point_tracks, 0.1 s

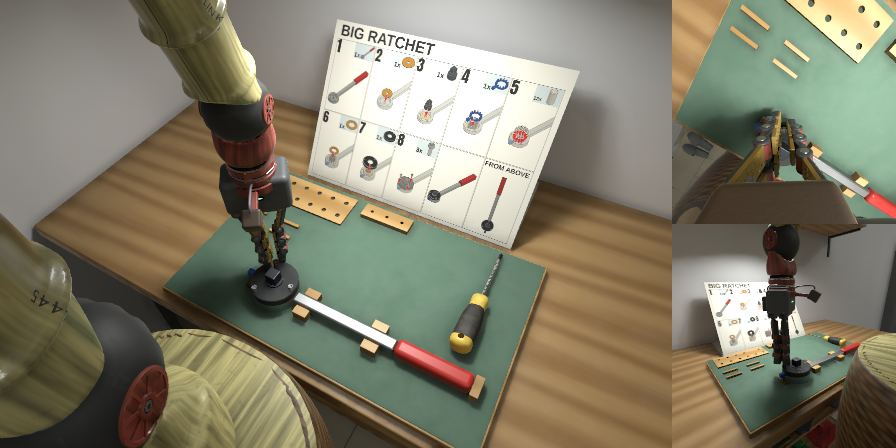R -100 47 751, 6 66 75, 99 -13 4, 7. Camera 654, -6 -66 -75
0: (259.7, 199.9, 0.661)
1: (264.6, 253.1, 0.750)
2: (281.5, 250.8, 0.751)

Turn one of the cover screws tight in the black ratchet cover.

0: (262.1, 200.0, 0.660)
1: (269.4, 250.5, 0.752)
2: (280.5, 254.0, 0.746)
